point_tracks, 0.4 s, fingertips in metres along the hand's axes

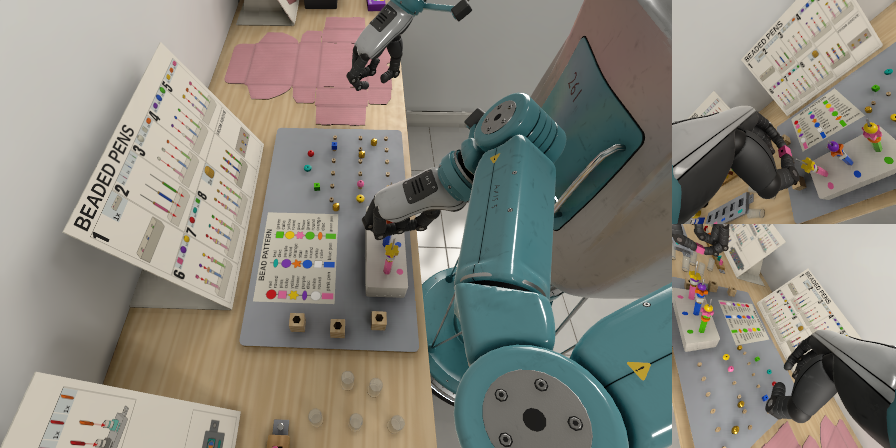R 71 -260 705, 1 55 83, -88 40 -25, 13, tips 17 27 106, 17 67 108, 6 43 74. L 89 14 559, 1 55 84, 99 -12 7, 3, tips 18 -33 106, 18 -58 108, 6 -44 70. Base. Camera 660, -1 -55 -84
0: (378.1, 21.7, 0.605)
1: (380.4, 82.7, 0.709)
2: (365.2, 88.1, 0.701)
3 thumb: (0.017, 0.027, 0.106)
4 index: (0.017, 0.067, 0.108)
5 middle: (0.006, 0.043, 0.074)
10: (406.8, 180.7, 0.459)
11: (401.8, 231.3, 0.560)
12: (386.9, 233.1, 0.559)
13 thumb: (0.018, -0.033, 0.106)
14 index: (0.018, -0.058, 0.108)
15 middle: (0.006, -0.044, 0.070)
base: (0.000, 0.000, 0.000)

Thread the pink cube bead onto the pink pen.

0: (378.1, 21.7, 0.605)
1: (380.4, 82.7, 0.710)
2: (365.2, 88.1, 0.701)
10: (405.5, 185.5, 0.465)
11: (400.9, 234.8, 0.566)
12: (387.3, 236.8, 0.565)
13 thumb: (0.018, -0.034, 0.106)
14 index: (0.019, -0.056, 0.107)
15 middle: (0.006, -0.044, 0.071)
